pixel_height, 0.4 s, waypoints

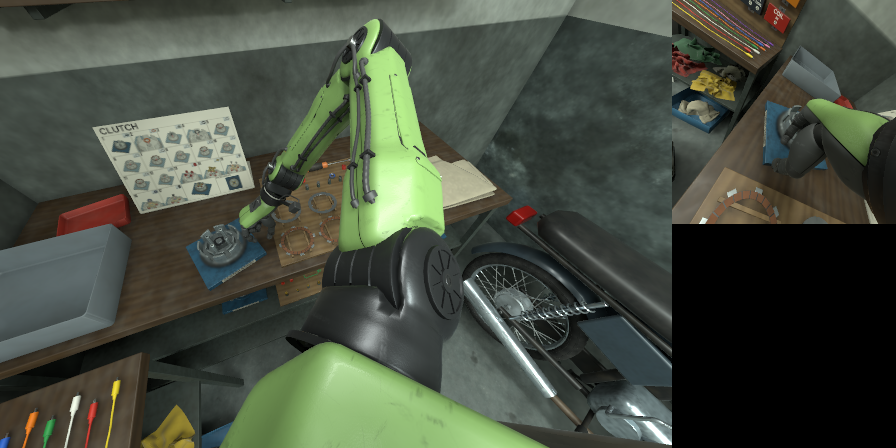R -217 540 371, -3 100 -3, -95 -4 -32, 15, tips 15 26 124, 16 67 125, 6 44 74, -10 40 66. Base. Head -66 52. Camera 642, 0 79 61, 100 0 0

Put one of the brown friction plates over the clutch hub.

R268242079495556504501t500500500i500500500m500500500r500500500 B500500500
